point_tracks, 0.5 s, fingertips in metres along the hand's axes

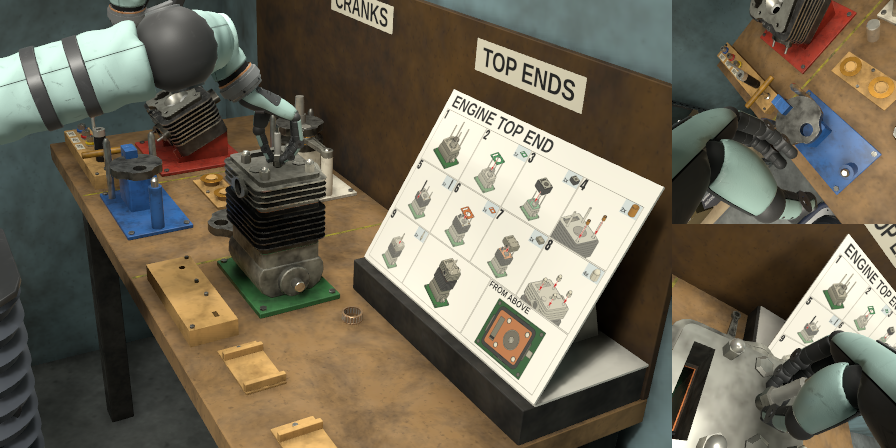R -88 -105 1274, -2 90 44, 100 1 2, 8, tips 11 28 104, 20 50 105, 6 47 104. L -338 -235 1445, 17 98 6, 43 -2 -90, 32, tips 13 -16 105, 20 -61 105, 5 -62 105. Base. Camera 1477, 2 -90 -44
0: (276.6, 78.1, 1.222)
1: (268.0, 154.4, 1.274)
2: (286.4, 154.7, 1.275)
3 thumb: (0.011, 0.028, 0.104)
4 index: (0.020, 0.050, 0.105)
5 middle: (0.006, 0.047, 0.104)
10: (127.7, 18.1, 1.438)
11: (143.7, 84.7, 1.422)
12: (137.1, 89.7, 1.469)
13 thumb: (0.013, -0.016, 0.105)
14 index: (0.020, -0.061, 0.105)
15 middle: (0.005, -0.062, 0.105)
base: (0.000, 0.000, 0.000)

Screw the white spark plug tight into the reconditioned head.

0: (277.2, 76.8, 1.224)
1: (268.8, 153.0, 1.277)
2: (287.8, 153.8, 1.275)
3 thumb: (0.012, 0.027, 0.104)
4 index: (0.020, 0.051, 0.105)
5 middle: (0.006, 0.048, 0.104)
10: (128.2, 18.3, 1.440)
11: (144.1, 84.8, 1.423)
12: (137.6, 89.8, 1.471)
13 thumb: (0.012, -0.016, 0.105)
14 index: (0.020, -0.061, 0.106)
